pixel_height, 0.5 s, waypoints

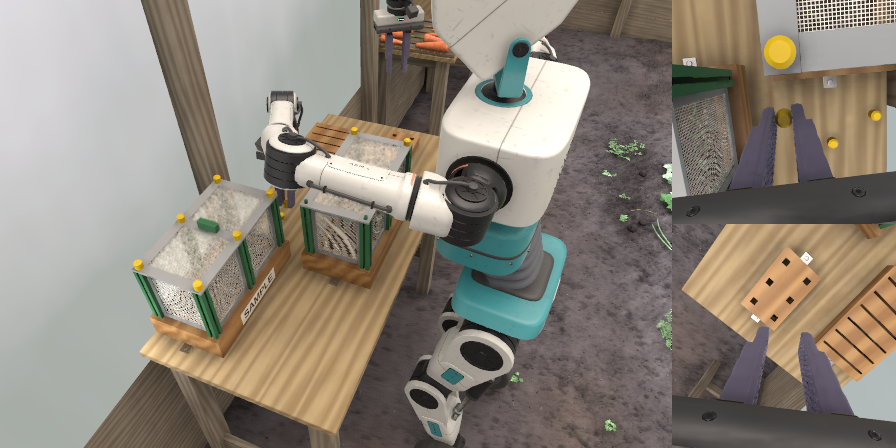R 147 718 1367, 0 100 0, -99 0 -16, 32. L -161 863 968, -6 99 -16, -94 0 35, 17. Base. Camera 1025, -3 70 71, 100 4 0

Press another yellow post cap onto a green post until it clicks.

R395067307 L305177271500500499483
